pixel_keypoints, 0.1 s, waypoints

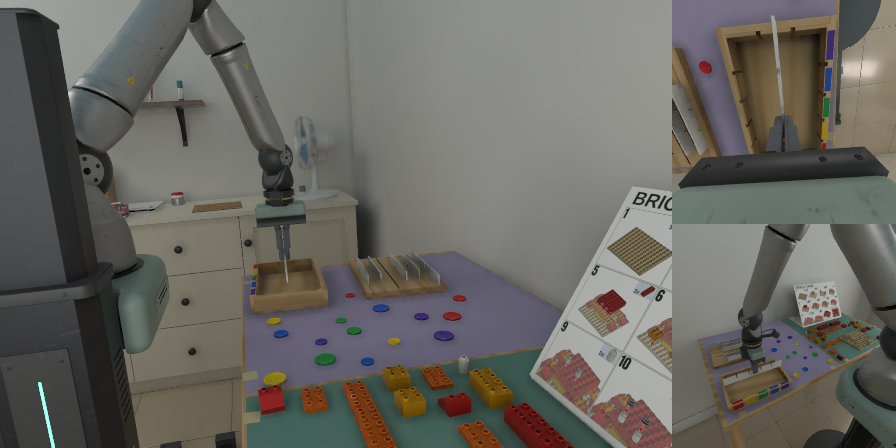R -120 71 1062, 6 98 21, -99 9 -13, 2. Base. Camera 369, -6 -98 -21

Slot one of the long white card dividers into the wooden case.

R435474498443550498437550499 B499500500
